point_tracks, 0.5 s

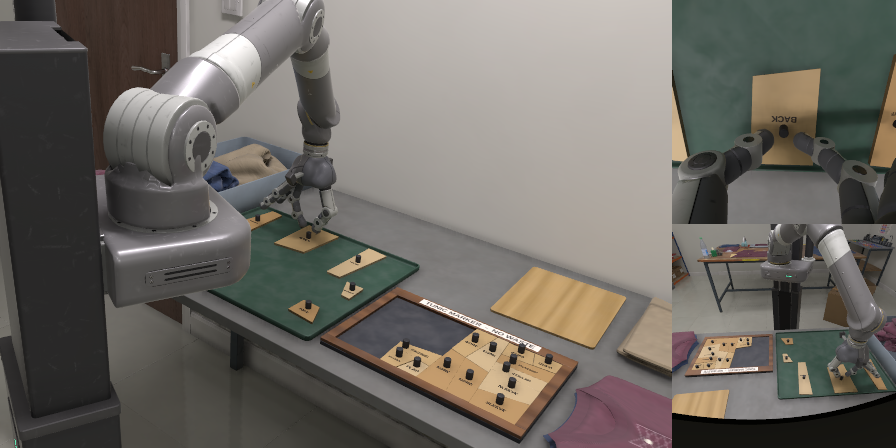R -65 -6 1647, -9 91 41, -79 -32 52, 21, tips 0 -24 176, 30 125 157, 0 21 178, -30 125 157. Base. Camera 713, 8 -91 -40
0: (312.4, 174.8, 1.599)
1: (315.0, 223.3, 1.637)
2: (302.1, 218.0, 1.658)
3: (0.000, -0.024, 0.176)
4: (0.030, 0.125, 0.157)
5: (0.000, 0.021, 0.178)
6: (-0.030, 0.125, 0.157)
base: (0.000, 0.000, 0.000)

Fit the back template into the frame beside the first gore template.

0: (312.3, 177.5, 1.603)
1: (314.9, 225.7, 1.642)
2: (302.0, 220.3, 1.663)
6: (-0.030, 0.124, 0.157)
